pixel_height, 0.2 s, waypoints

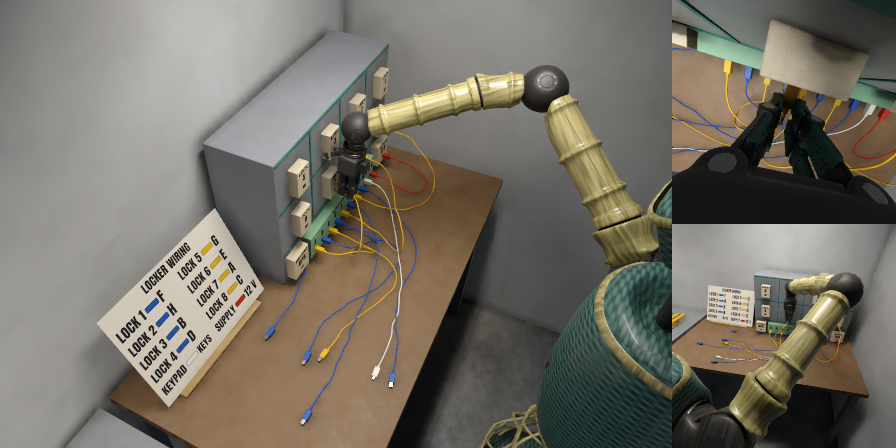R 35 1059 1208, -9 100 4, 46 0 89, 14. Base. Camera 1265, 0 71 71, 100 0 0

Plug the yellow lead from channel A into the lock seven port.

R344187206501500502486 B500500500
